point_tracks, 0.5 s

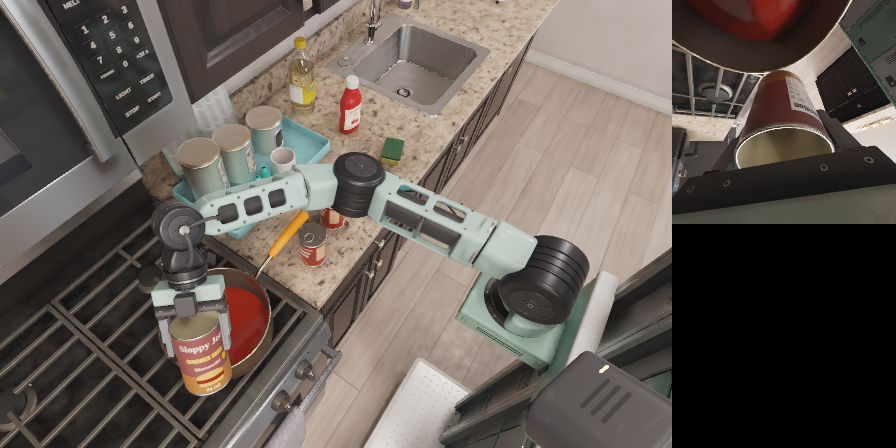R -244 216 719, 7 96 26, 99 -10 10, 85. Camera 1907, 3 -56 -83
0: (187.2, 281.8, 0.688)
1: (168.2, 347.7, 0.714)
2: (228.3, 340.0, 0.724)

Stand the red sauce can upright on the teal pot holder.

0: (187.3, 282.5, 0.681)
1: (169.8, 344.6, 0.717)
2: (223.9, 340.7, 0.724)
